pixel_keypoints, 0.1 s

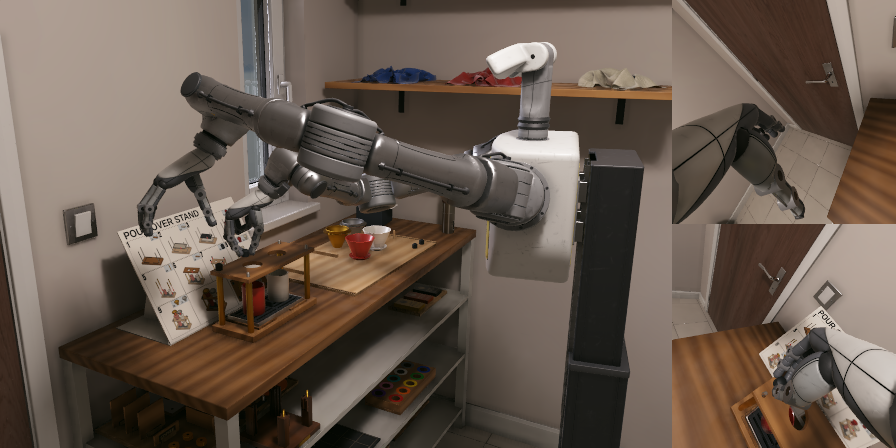R -214 59 1517, 1 96 28, -100 0 4, 9, tips 16 37 134, 26 62 135, 6 63 136, -12 46 60. L -301 -1 1238, 1 96 28, 90 -13 41, 104, tips 9 10 133, 25 -112 135, 7 -113 135, -11 -113 131. Base. Camera 1564, -1 -96 -27

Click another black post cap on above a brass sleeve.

R406464502413538501405538501t498509497i499495498m500495498 L339406501375491500311504500 B500500500
